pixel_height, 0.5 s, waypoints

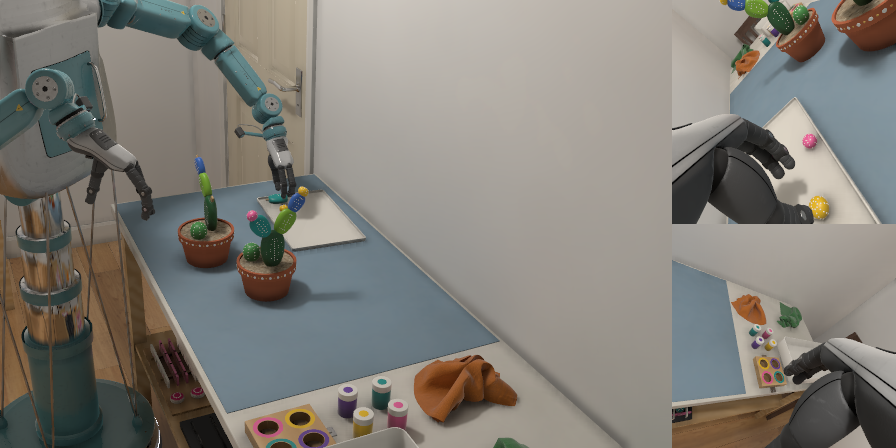R -356 616 1302, 0 100 0, 93 0 -36, 96, tips 15 -12 123, 21 106 124, 4 106 125. L -114 905 2032, 7 100 -1, -46 4 89, 40, tips 15 -19 125, 24 -74 125, 6 -74 125. Base. Camera 976, 1 44 90, 100 -3 0

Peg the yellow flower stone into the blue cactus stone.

R118203360 L283203027501510508501t500500500i500500500m500500500 B500500500
